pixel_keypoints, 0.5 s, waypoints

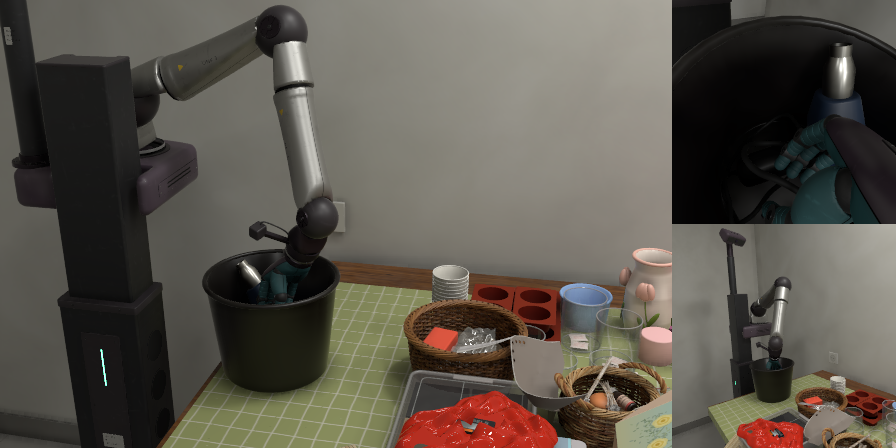R -126 184 1578, -14 99 0, -44 -7 89, 31, tips 15 24 124, 21 70 125, 4 70 125, -13 70 121, -28 71 109. Camera 865, -2 -93 -36

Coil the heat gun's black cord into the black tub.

R446534488438631484430621495t500494500i500506500m500507500r500508500l500508500
